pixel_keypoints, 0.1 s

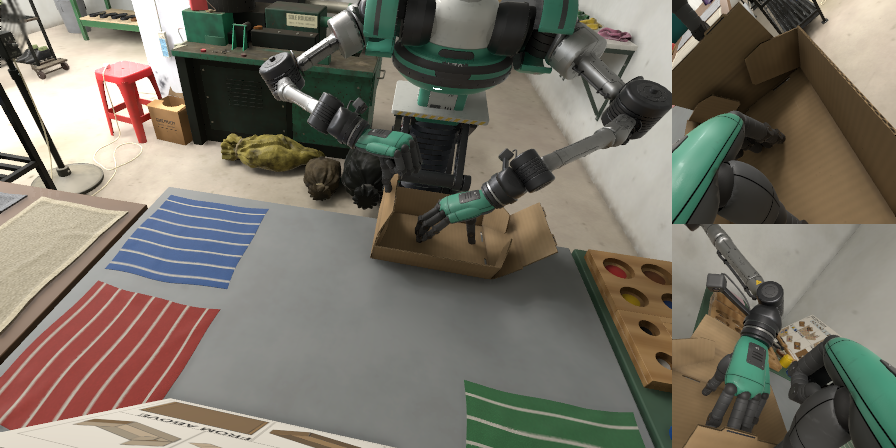R 156 -86 748, 47 82 33, 75 -17 -64, 41, tips 16 -14 122, 21 42 64, 5 40 64, -10 37 58, -21 38 55. L 246 25 828, -7 77 64, 98 16 -8, 96, tips 16 10 124, 21 -101 126, 4 -105 125, -13 -106 122, -28 -102 104. Base. Camera 1357, 5 -76 -65

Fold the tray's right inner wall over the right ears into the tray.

R556356499569441497592431502t506504501i500500500m500500500r500500500l501500500 L623454507633525506585514508t500501500i500496499m501500501r500500500l499498498 B500500500
